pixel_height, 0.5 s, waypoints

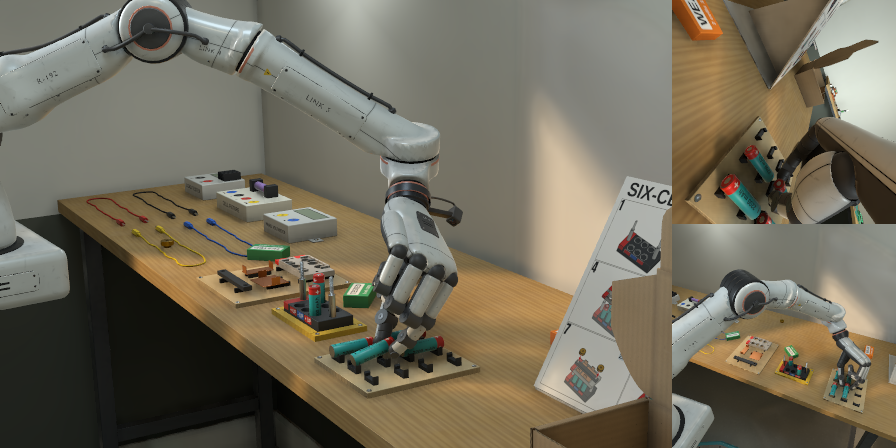R 58 526 1461, -46 85 -24, 46 0 -89, 5, tips 22 47 176, 22 85 178, 9 62 102, -14 58 91, -31 55 83. Camera 567, -1 24 97, 100 3 0

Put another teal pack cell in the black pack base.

R390293108500500500499t500501500i500498500m500500500r500500500l501500501
